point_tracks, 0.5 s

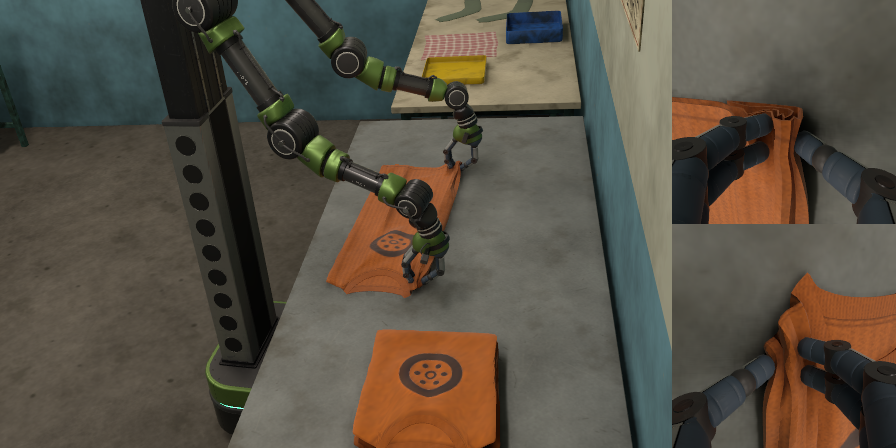R 213 137 1994, -19 79 58, -96 -27 7, 17, tips 0 -15 145, 12 19 147, -12 19 147. L 387 -188 2482, -19 79 58, 91 36 -20, 15, tips 0 15 145, 12 -17 147, -12 -18 146. Base. Camera 1202, -12 -85 -52
0: (430.4, 239.9, 1.924)
1: (425.3, 278.4, 1.993)
2: (411.3, 274.3, 1.995)
3: (0.000, -0.015, 0.145)
4: (0.012, 0.019, 0.147)
5: (-0.012, 0.019, 0.147)
10: (467.3, 131.6, 2.413)
11: (461.6, 165.9, 2.479)
12: (451.2, 162.1, 2.486)
13: (0.000, 0.015, 0.145)
14: (0.012, -0.017, 0.147)
15: (-0.012, -0.018, 0.146)
base: (0.000, 0.000, 0.000)

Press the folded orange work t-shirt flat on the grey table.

0: (430.2, 239.7, 1.924)
1: (438.4, 282.1, 1.990)
2: (398.0, 270.4, 1.997)
3: (0.000, -0.057, 0.144)
4: (0.012, 0.048, 0.147)
5: (-0.012, 0.048, 0.146)
10: (467.2, 131.5, 2.413)
11: (472.1, 169.8, 2.472)
12: (440.7, 158.1, 2.493)
13: (0.000, 0.057, 0.144)
14: (0.012, -0.047, 0.147)
15: (-0.012, -0.048, 0.146)
